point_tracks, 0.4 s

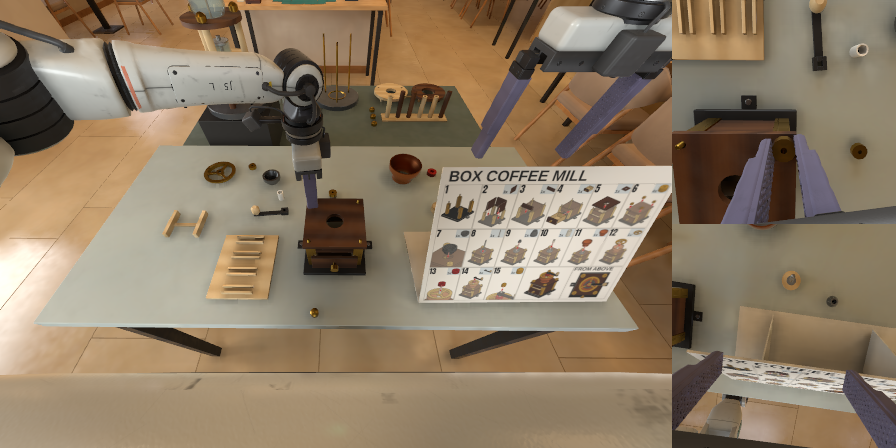R 299 -121 378, 0 58 81, 100 0 0, 128. L -57 -61 555, 0 58 81, -14 -80 58, 22. Base. Head 0 54. Camera 539, 0 -58 -81
0: (587.7, 61.3, 0.280)
1: (476.1, 147.0, 0.378)
2: (568.8, 146.7, 0.378)
10: (305.8, 155.1, 0.458)
11: (310.1, 190.3, 0.567)
12: (311.6, 203.7, 0.543)
base: (0.000, 0.000, 0.000)
head: (-0.002, 0.949)

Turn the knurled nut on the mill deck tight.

0: (587.6, 61.1, 0.280)
1: (475.9, 146.9, 0.377)
2: (568.7, 146.7, 0.378)
10: (304.6, 155.3, 0.457)
11: (313.1, 194.6, 0.559)
12: (306.8, 199.4, 0.551)
